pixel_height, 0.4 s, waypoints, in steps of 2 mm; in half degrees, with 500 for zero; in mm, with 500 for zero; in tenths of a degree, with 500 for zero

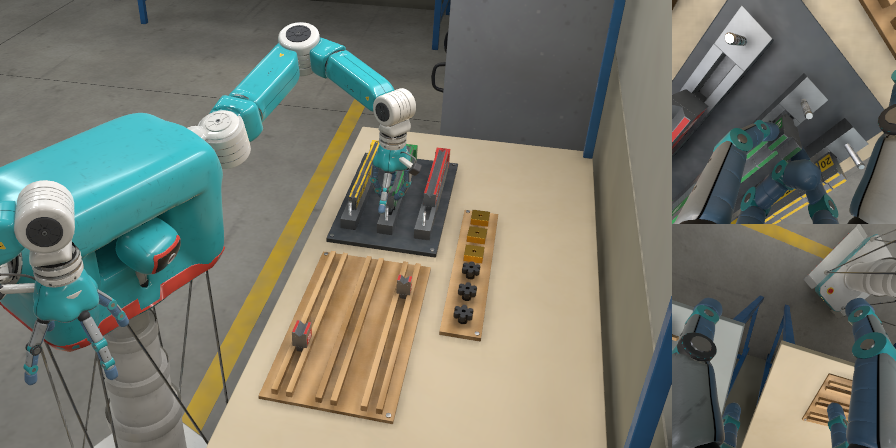R -354 726 769, 0 100 0, 64 1 77, 126, tips 0 -73 123, 72 0 123, 0 72 123, -72 0 123. L 119 921 1474, -1 100 0, -24 0 -97, 72, tips 0 102 102, 15 0 126, 0 17 79, -16 0 126. Base. Camera 1871, 0 56 83, 100 0 0

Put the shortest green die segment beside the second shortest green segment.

R078346572 L389196470500500502500t500500500i489500495m500500500r512500495 B500500500
